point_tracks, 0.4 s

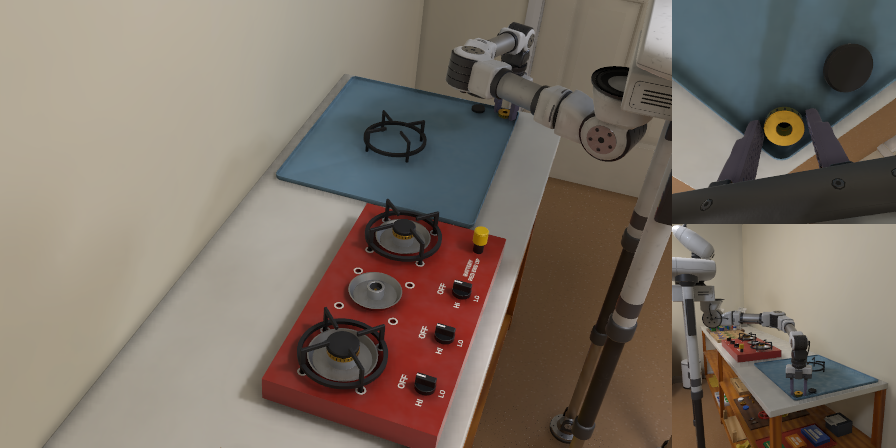R 469 -311 2258, -3 78 62, -62 -50 60, 45. Base. Camera 1164, 4 -78 -62
0: (511.4, 71.7, 2.183)
1: (512.9, 115.5, 2.239)
2: (495.5, 105.7, 2.277)
base: (0.000, 0.000, 0.000)

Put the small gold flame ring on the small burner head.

0: (511.7, 70.1, 2.180)
1: (511.5, 113.1, 2.239)
2: (497.4, 105.1, 2.270)
